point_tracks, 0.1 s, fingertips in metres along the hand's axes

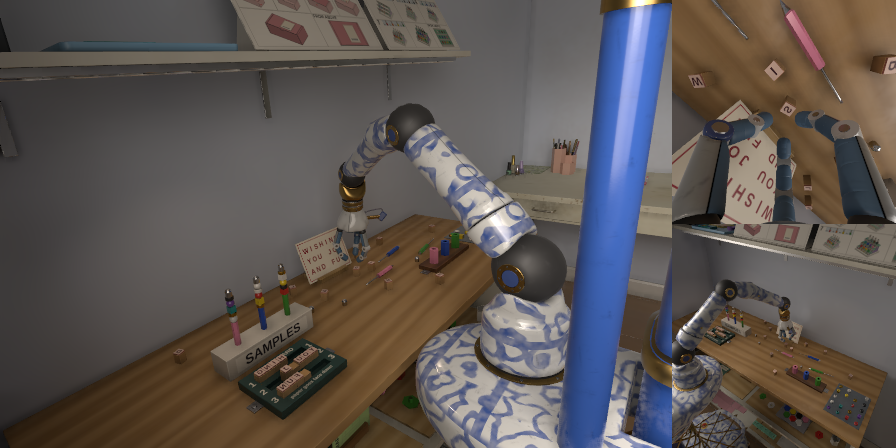R 51 93 1210, 3 91 40, -29 39 -87, 31, tips 0 -23 146, 20 11 147, -20 11 147. Base. Camera 546, -9 -94 -32
0: (351.6, 217.0, 1.161)
1: (354.3, 250.3, 1.232)
2: (349.9, 258.2, 1.188)
3 thumb: (0.000, -0.023, 0.146)
4 index: (0.020, 0.011, 0.147)
5 middle: (-0.020, 0.011, 0.147)
base: (0.000, 0.000, 0.000)

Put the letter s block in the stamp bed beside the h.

0: (352.4, 218.7, 1.163)
1: (355.2, 251.8, 1.234)
2: (350.8, 259.7, 1.190)
5 middle: (-0.020, 0.011, 0.146)
